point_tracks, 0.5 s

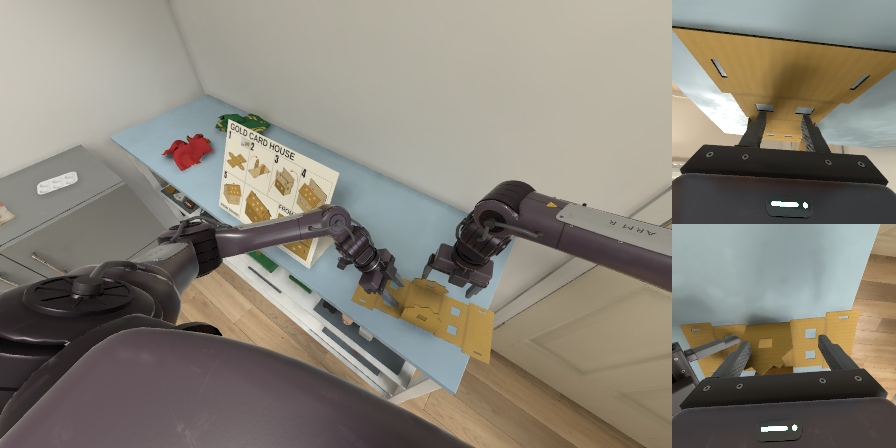R 277 150 633, 0 62 78, 90 34 -27, 98. L 165 186 688, 61 68 40, 43 -71 56, 50. Base. Camera 1472, 0 -62 -78
0: (465.0, 258.3, 0.539)
1: (422.4, 273.6, 0.649)
2: (470.4, 292.7, 0.617)
10: (371.2, 264.1, 0.641)
11: (399.5, 280.7, 0.708)
12: (391.9, 302.9, 0.669)
base: (0.000, 0.000, 0.000)

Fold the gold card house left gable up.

0: (452.8, 288.0, 0.549)
1: (412.8, 298.3, 0.659)
2: (459.6, 318.4, 0.627)
10: (371.1, 265.4, 0.644)
11: (398.9, 281.8, 0.712)
12: (391.4, 303.9, 0.672)
